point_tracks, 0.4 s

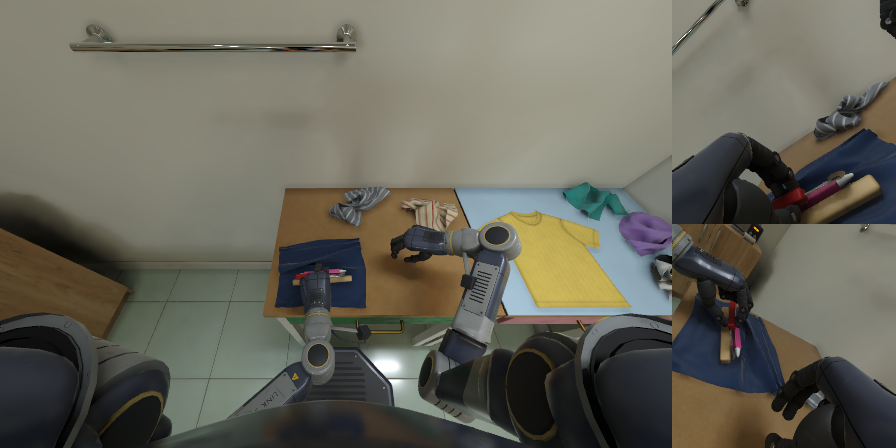R 188 92 639, -23 47 85, -88 -48 2, 20, tips 15 29 124, 24 64 125, 7 64 125, -10 40 66, -21 39 60. L -37 154 654, -3 -5 100, 10 99 5, 9, tips 15 -34 124, 24 -57 125, 6 -59 125, -10 -42 56, -22 -42 51. Base. Head 0 54. Camera 1447, 0 -58 -81
0: (425.4, 237.7, 0.536)
1: (407.3, 258.5, 0.638)
2: (395.0, 251.8, 0.639)
3: (0.015, 0.029, 0.124)
4: (0.024, 0.064, 0.125)
5: (0.007, 0.064, 0.125)
6: (-0.010, 0.040, 0.066)
7: (-0.021, 0.039, 0.060)
10: (320.8, 290.0, 0.534)
11: (322.9, 280.7, 0.654)
12: (321.9, 270.9, 0.653)
13: (0.015, -0.034, 0.124)
14: (0.024, -0.057, 0.125)
15: (0.006, -0.059, 0.125)
16: (-0.010, -0.042, 0.056)
17: (-0.022, -0.042, 0.051)
base: (0.000, 0.000, 0.000)
head: (0.002, 0.951)

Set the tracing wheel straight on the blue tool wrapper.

7: (-0.021, 0.039, 0.059)
10: (321.4, 291.2, 0.541)
11: (323.0, 280.3, 0.662)
12: (322.1, 273.7, 0.661)
13: (0.017, -0.052, 0.119)
14: (0.022, -0.048, 0.123)
15: (0.005, -0.052, 0.121)
16: (-0.011, -0.042, 0.057)
17: (-0.021, -0.041, 0.052)
head: (-0.001, 0.951)
